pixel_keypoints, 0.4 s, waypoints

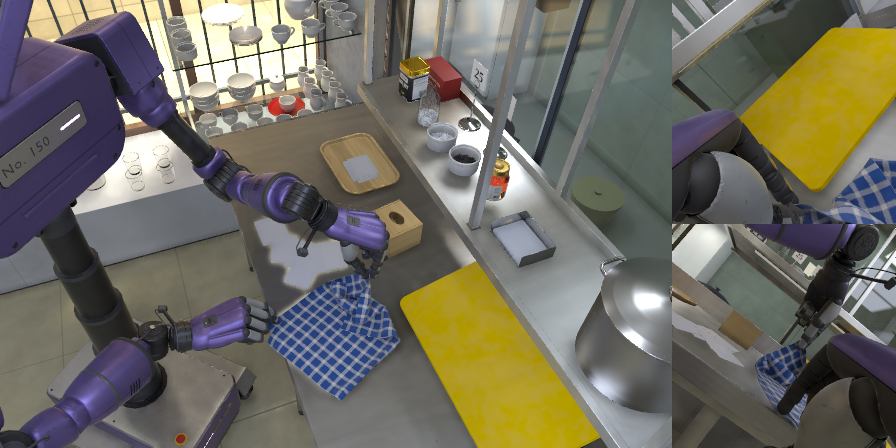R -223 318 1736, 61 37 70, 72 -64 -28, 30, tips 27 43 218, 27 123 220, 9 76 130, -17 70 116, -37 68 104. L 104 143 1687, 17 68 72, -99 12 12, 0, tips 27 -65 219, 29 -88 219, 11 -79 110, -18 -75 98, -39 -73 89. Camera 1476, -1 -69 -73

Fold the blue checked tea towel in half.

R401636495425656495434644496t500500500i497495499m501501500r500500500l500500499 L528531500529570500539569500t500484495i502512496m500500500r500500500l501501500
